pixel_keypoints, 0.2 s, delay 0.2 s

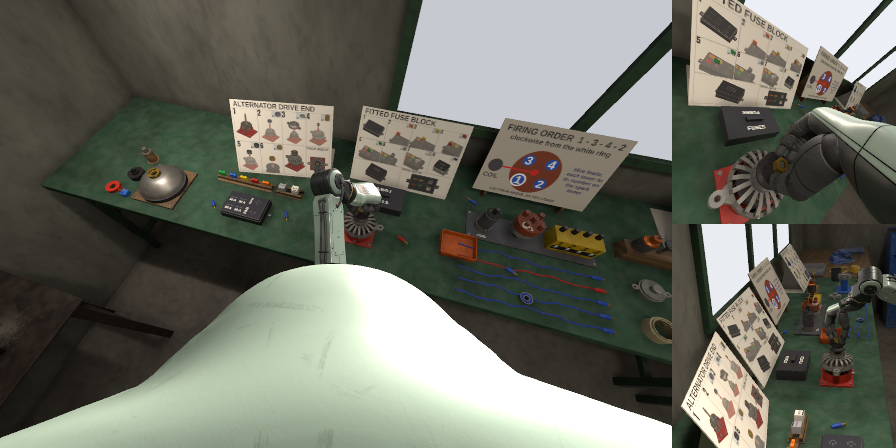R 87 -51 895, 2 49 87, 91 -37 18, 26, tips 20 34 149, 31 79 149, 8 79 150, -13 49 80. Camera 918, 0 -50 -87

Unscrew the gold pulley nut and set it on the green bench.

R527445501520479502528474499t500507500i500494500m501495500r500500500
